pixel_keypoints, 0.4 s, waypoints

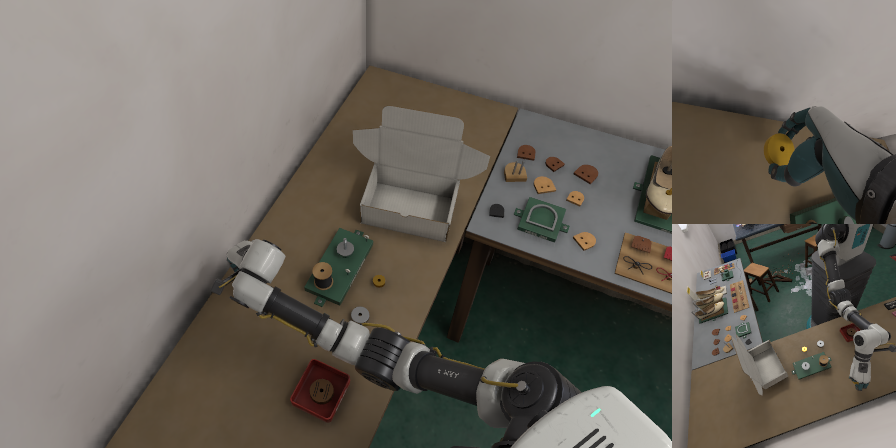R -212 126 1341, 4 58 82, -59 -64 48, 47, tips 15 16 124, 23 78 125, 6 78 125, -10 41 58, -21 41 53. Base. Camera 2051, -4 -58 -82

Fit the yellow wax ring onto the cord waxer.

R423512492439563497422546488t501515498i499492499m500493499r499501499l500500499 B500500500
